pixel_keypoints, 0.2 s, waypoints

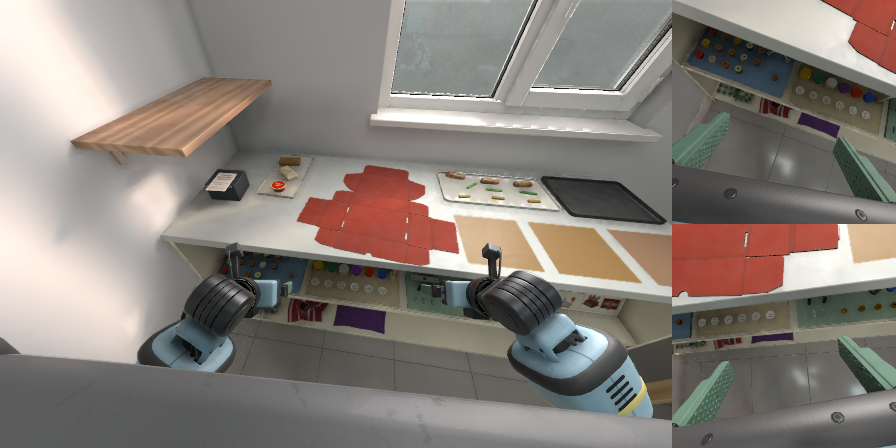R 274 158 538, 0 20 98, 100 2 0, 110. L -174 151 545, 0 14 99, 100 0 0, 110. Base. Head 5 46. Camera 585, 0 -69 -72

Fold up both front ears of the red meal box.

R644605500 L408603500 B505502496 E500499
